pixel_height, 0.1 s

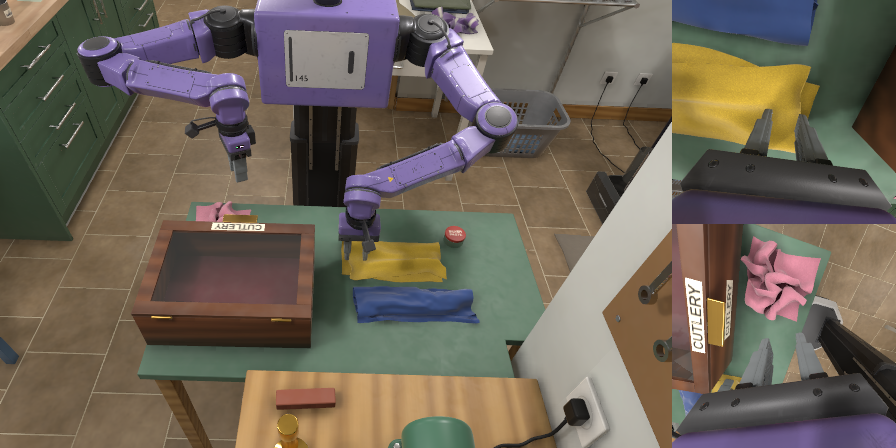R -206 757 866, -1 100 0, -43 0 90, 34. L 85 910 743, 0 100 0, -100 0 0, 34. Base. Camera 931, 3 73 68, 100 -4 0

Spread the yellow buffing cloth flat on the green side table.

R237170173 L355253017 B500500500
